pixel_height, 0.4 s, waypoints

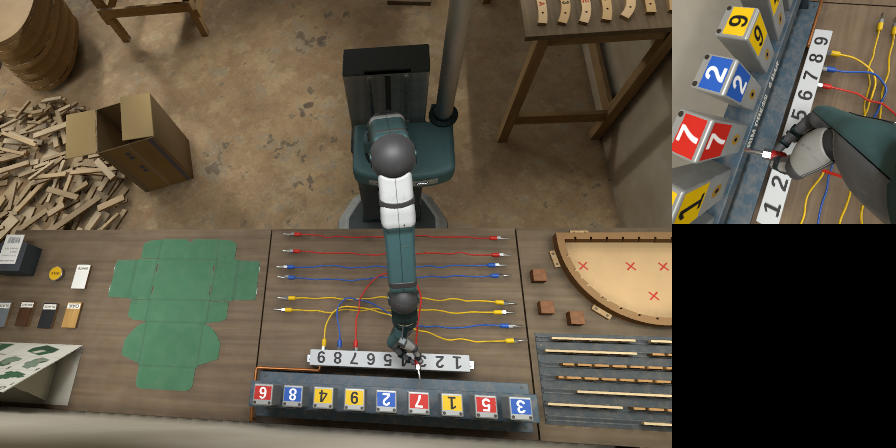R 51 1232 87, 55 58 -59, -71 71 4, 1, tips 15 36 124, 19 59 126, 7 45 63. Base. Camera 1388, -13 92 37, 99 14 0

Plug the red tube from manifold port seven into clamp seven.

R414364153500501500499t502509497i499488496m500500500 B500500500
